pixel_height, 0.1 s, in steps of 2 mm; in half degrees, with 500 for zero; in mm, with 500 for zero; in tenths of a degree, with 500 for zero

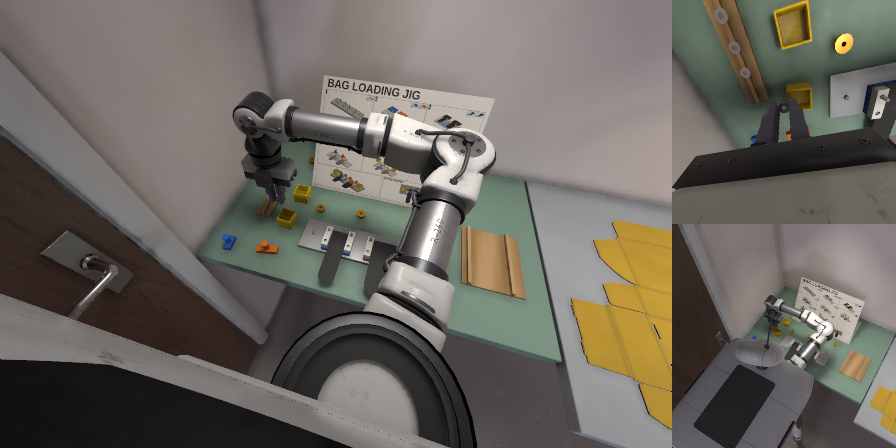R -152 475 435, -1 100 0, 96 1 -27, 15. Base. Camera 1375, 0 81 59, 100 0 0

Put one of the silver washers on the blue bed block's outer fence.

R297205450500501500485 B500500500
